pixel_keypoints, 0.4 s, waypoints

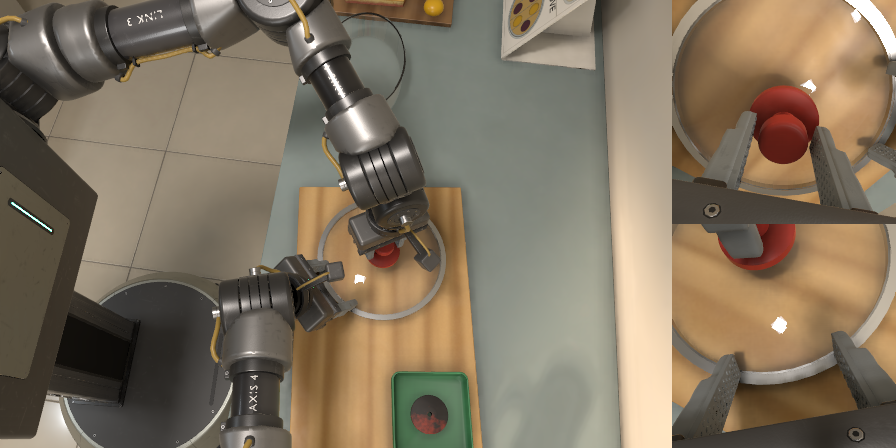R -1 103 898, 49 -1 87, 57 76 -31, 72. L 78 35 880, 1 37 93, -92 37 -13, 43. Base. Camera 909, -1 -37 -93

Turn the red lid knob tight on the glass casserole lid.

R460603508483558508515627506 L553489501539539502555521501 B500500500
